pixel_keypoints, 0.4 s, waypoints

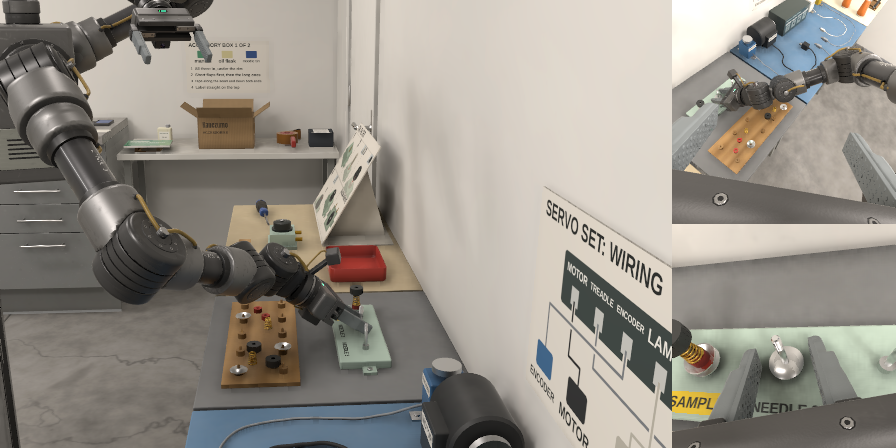R 45 185 1347, 77 50 40, 30 27 -92, 42. L -302 -322 1367, 42 75 -50, -85 14 -51, 110. Camera 1389, 1 -96 -28

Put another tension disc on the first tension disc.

R459590492504625493515645493 L323191500
